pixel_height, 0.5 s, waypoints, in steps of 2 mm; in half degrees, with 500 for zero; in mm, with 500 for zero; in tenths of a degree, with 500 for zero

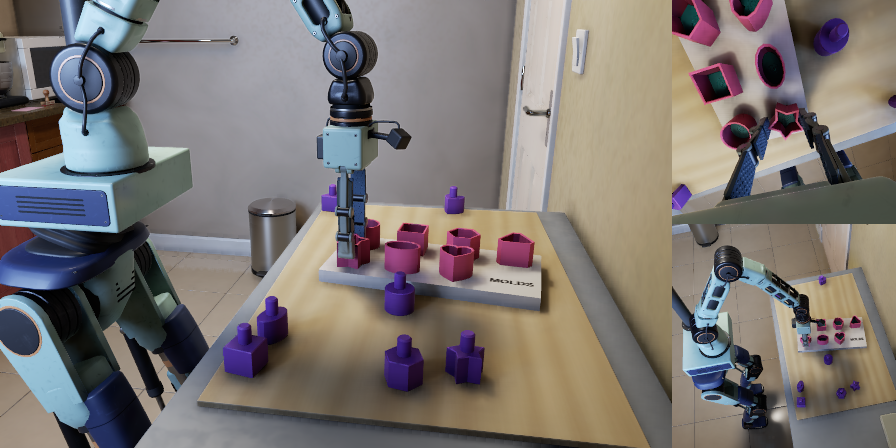R 24 323 863, 1 100 -1, -32 -1 -95, 50. Base. Camera 1251, 0 33 95, 100 1 0

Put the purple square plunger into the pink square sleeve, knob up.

R351237465500500500511 B500500500
